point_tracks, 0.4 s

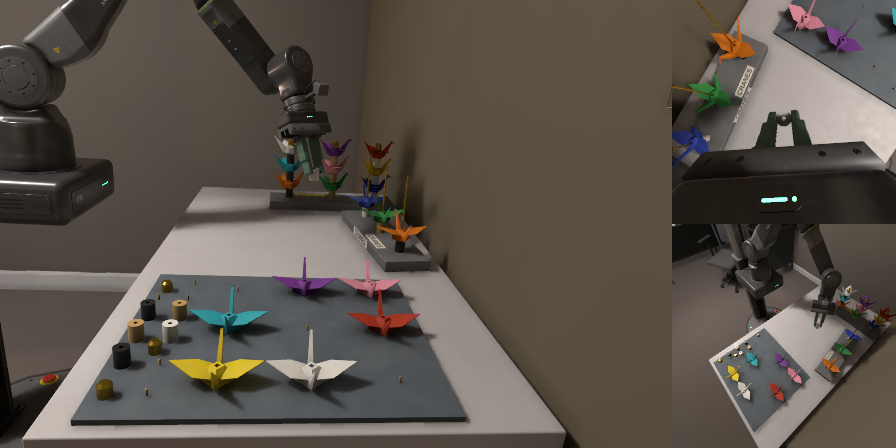R -48 -119 1017, 22 98 -2, -73 15 -66, 20. Base. Camera 381, 7 -95 -31
0: (300.5, 113.4, 1.019)
1: (319.6, 167.0, 1.031)
2: (305.4, 168.4, 1.004)
base: (0.000, 0.000, 0.000)

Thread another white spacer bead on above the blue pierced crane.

0: (323.5, 101.6, 1.076)
1: (342.1, 151.7, 1.099)
2: (338.6, 152.7, 1.081)
